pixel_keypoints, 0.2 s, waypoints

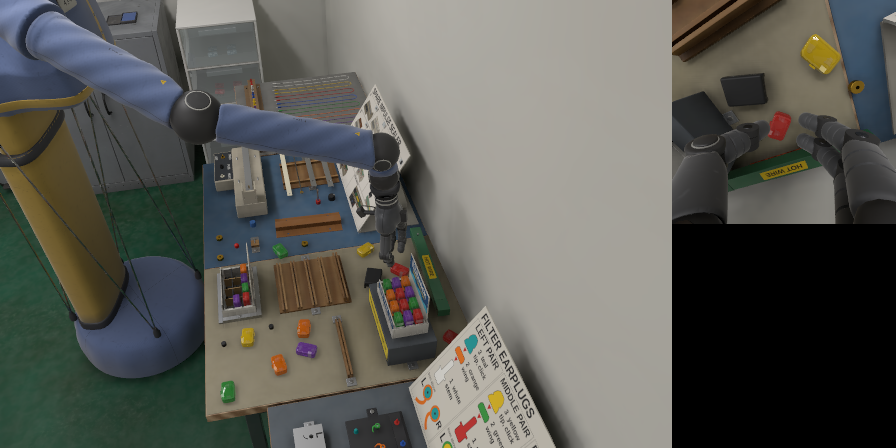R 158 81 1583, 15 77 62, 32 -63 70, 36, tips 0 -30 177, 15 28 178, -15 28 178. Base. Camera 1188, -3 -74 -67

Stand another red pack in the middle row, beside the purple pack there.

R552492501553553499558530503t500499500i500499500m500500500 B500500499
